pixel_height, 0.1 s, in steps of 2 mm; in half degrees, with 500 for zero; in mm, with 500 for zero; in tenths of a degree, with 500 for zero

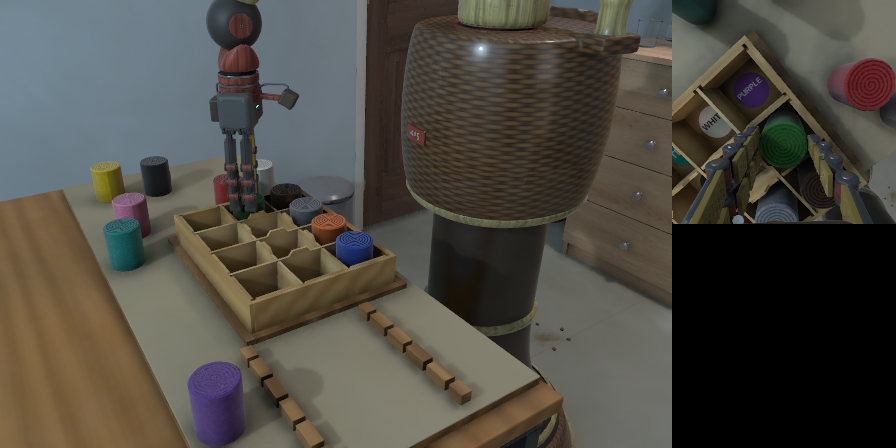R -153 397 902, 0 100 0, 10 0 99, 56. Base. Camera 1257, 0 45 89, 100 0 0

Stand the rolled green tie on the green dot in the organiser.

R246192430500500500519 B500500500
